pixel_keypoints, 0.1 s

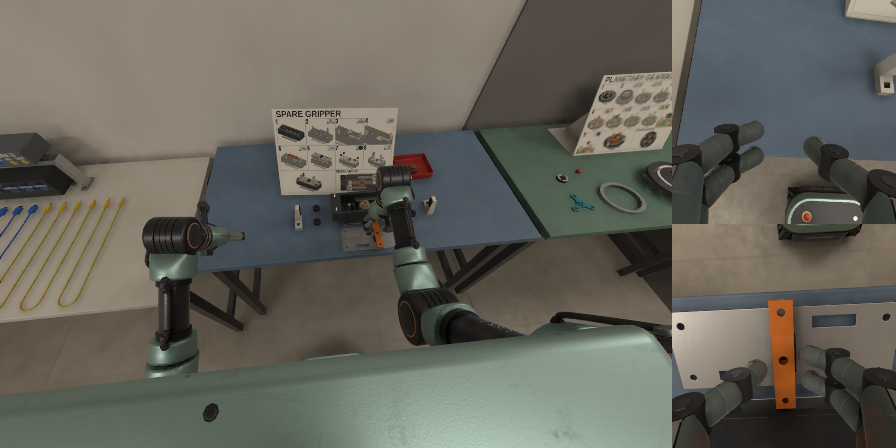R 139 17 794, 0 54 84, -99 9 -6, 26, tips 0 -22 146, 12 21 146, -12 22 147. L -301 40 669, -5 8 100, 100 -8 5, 31, tips 0 24 145, 12 -24 146, -12 -24 146. Base. Camera 1530, 0 -55 -84

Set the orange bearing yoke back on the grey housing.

R547477510549507509532509508t500500500i500500500m500500500 L370518500402519501379521500t500500500i500500500m500500500 B500500500
